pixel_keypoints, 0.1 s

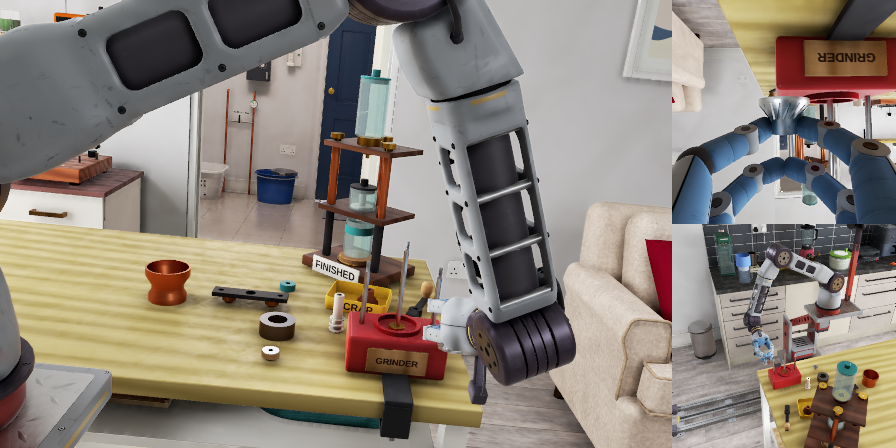R 168 134 855, -7 8 99, -99 -7 -7, 15, tips 19 -15 146, 18 16 146, -18 6 142, -18 -6 142. Base. Camera 454, 10 -96 -26

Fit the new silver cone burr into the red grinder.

R634624496625618495610616499t500514494i500479491m500490496r500510496 B500500500
